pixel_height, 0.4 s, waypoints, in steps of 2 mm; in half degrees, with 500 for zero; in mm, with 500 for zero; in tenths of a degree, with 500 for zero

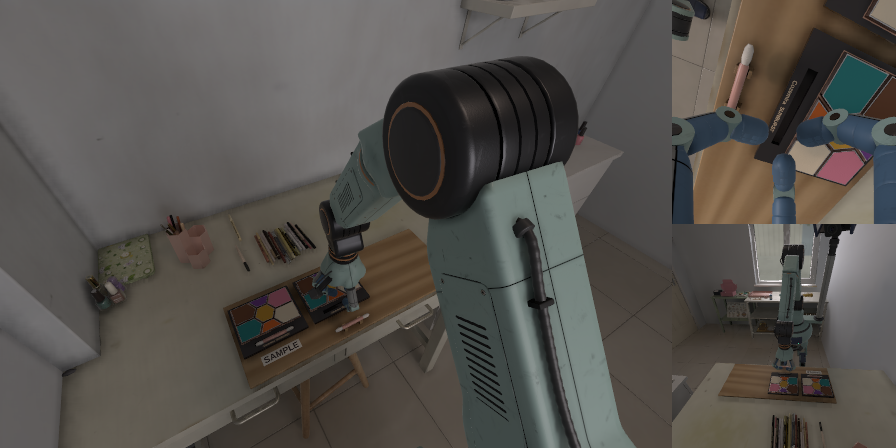R 15 632 428, 0 100 1, -38 -1 92, 24, tips 0 -21 132, 17 10 131, -17 10 131. Base. Camera 1447, 0 68 73, 100 0 0

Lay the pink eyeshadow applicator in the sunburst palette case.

R351311405499583501502t500500501i502501501m499500501 B500500500
